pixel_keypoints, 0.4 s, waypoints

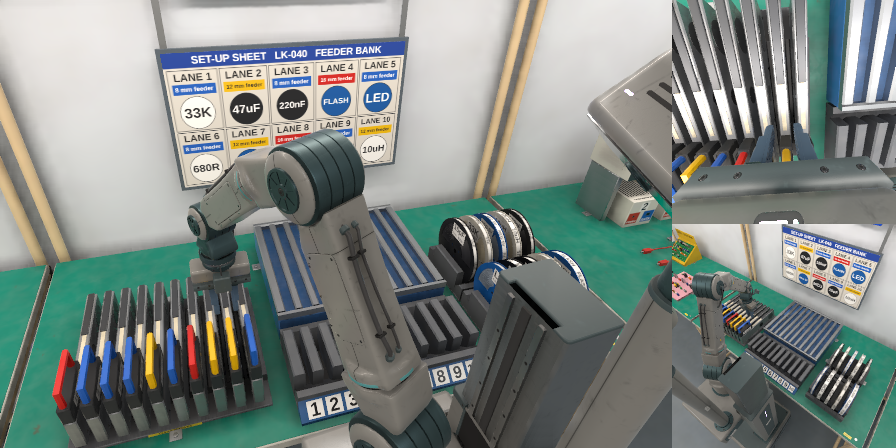R -231 171 965, -3 82 58, 96 -15 26, 27. Base. Camera 827, 3 -81 -58

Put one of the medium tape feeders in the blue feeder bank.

R388598556383660554404653553 B500500500
